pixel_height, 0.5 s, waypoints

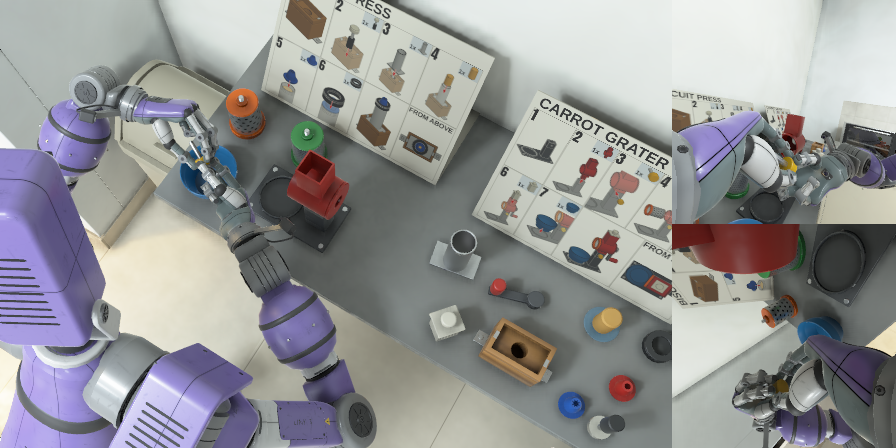R -245 1182 541, -62 -47 63, -2 81 58, 15, tips 15 32 124, 25 62 125, 7 61 125, -10 40 60. L -251 1174 554, 50 53 -68, -85 44 -29, 16, tips 16 -29 125, 24 -60 126, 6 -60 125, -10 -43 56. Base. Camera 1369, -1 94 34, 100 1 0

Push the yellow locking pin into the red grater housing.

R204165186500500499486t505534484i496481492m499484492r500501496 L200156195500500500504t500503500i500498500m500499500r500501500 B500500500
